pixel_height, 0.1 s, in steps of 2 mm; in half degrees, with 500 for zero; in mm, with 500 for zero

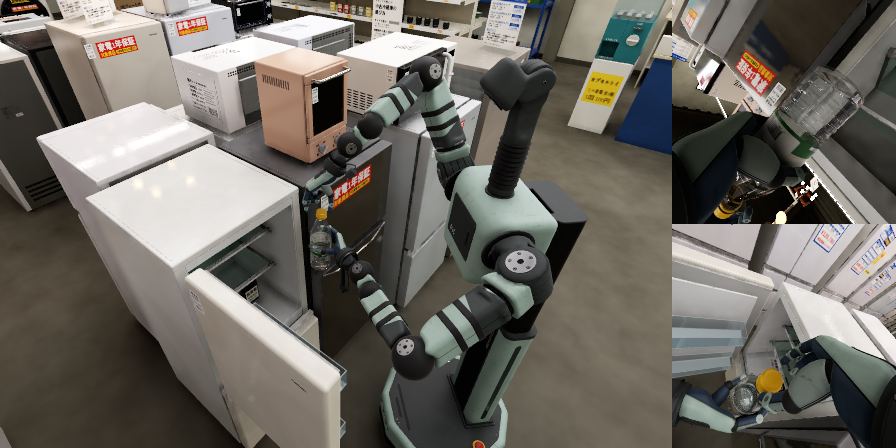R -52 662 874, 6 97 -24, -100 5 -3, 32, tips 13 9 104, 13 70 105, 5 36 62, -9 34 55. L -68 784 877, -94 0 33, -33 0 -94, 47, tips 13 -13 104, 18 -78 107, 3 -67 105, -11 -70 102. Camera 1870, 0 63 77, 100 0 0

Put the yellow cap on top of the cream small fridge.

R318209604514535500501i500500500m500500500r500500500 L314240543500500500484t500486498i499505500m500507498r500502500
